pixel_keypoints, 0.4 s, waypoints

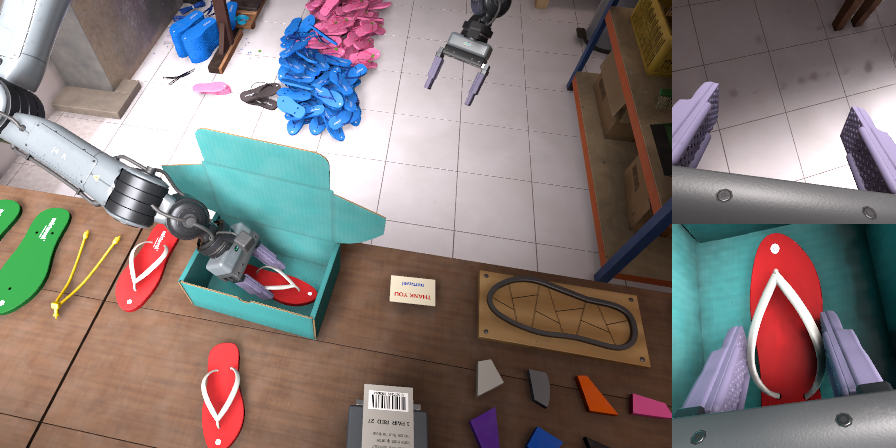R -126 107 868, 62 58 53, -28 79 -54, 55. L 267 -312 1067, -36 87 34, -82 -47 33, 94. Base. Camera 804, 0 -56 -83

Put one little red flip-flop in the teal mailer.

R388530500444547510424618490 L634226500 B500500500
